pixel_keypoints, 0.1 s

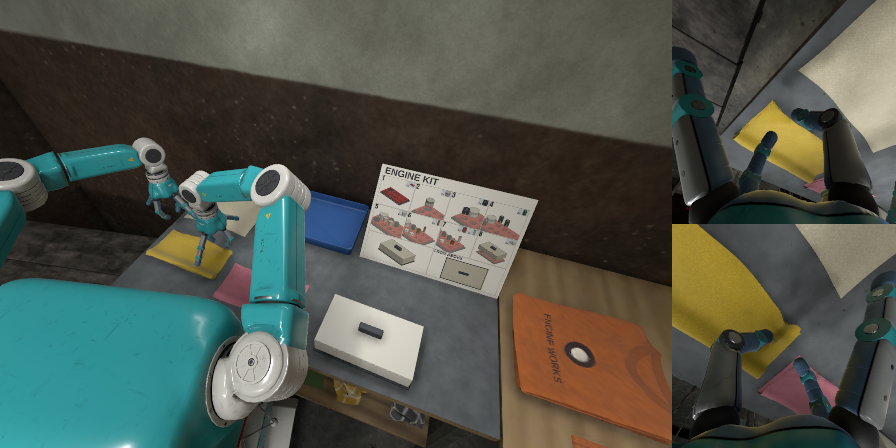R -357 55 930, -3 68 73, 93 28 -23, 36, tips 0 -25 123, 96 0 108, 0 25 123, -96 0 108. L -537 -38 999, -1 78 62, 35 -58 74, 26, tips 0 20 123, 96 0 108, 0 -20 123, -95 0 110. Base. Camera 782, 3 -69 -72

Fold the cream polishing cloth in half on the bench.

R374483502376518504393528501t500498500i499500500m500502500r501500500 L325433501344473506331488496t500507500i499500500m500493500r498500498 B500500500
